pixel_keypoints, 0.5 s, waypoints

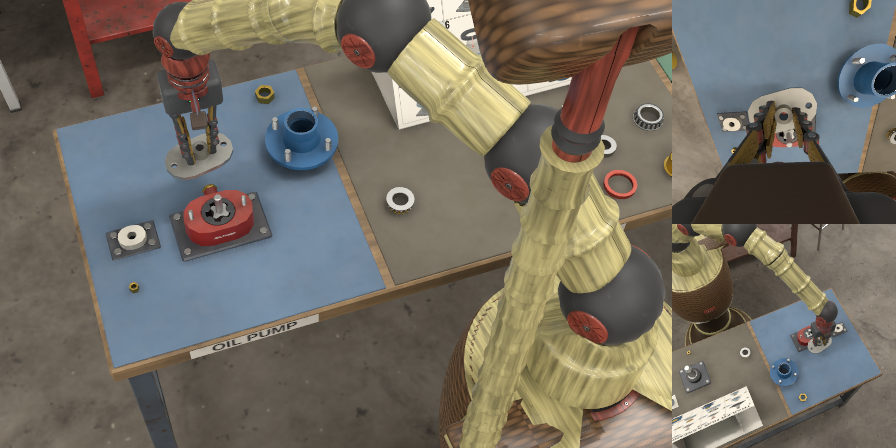R -228 -131 1730, -2 53 85, 96 -24 17, 26. Camera 1517, 1 -54 -84

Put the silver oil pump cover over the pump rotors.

R373369473368437476391435472
